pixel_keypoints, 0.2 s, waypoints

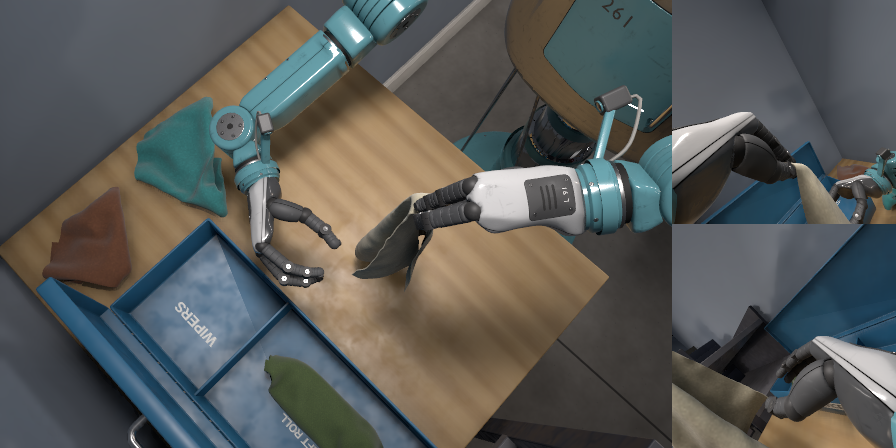R -18 44 759, 88 46 -8, -47 84 -27, 32, tips 15 24 124, 21 70 125, 4 73 125. L 90 -17 550, -63 11 77, 76 -12 64, 0, tips 14 -36 126, 18 -48 125, 4 -48 126. Base. Camera 1773, 1 -29 -96

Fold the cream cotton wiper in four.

R418496501505528500486583499t500498500i500500501m500498500 L701445500599471502582475497t504477492i501512495m501505497 B500500500
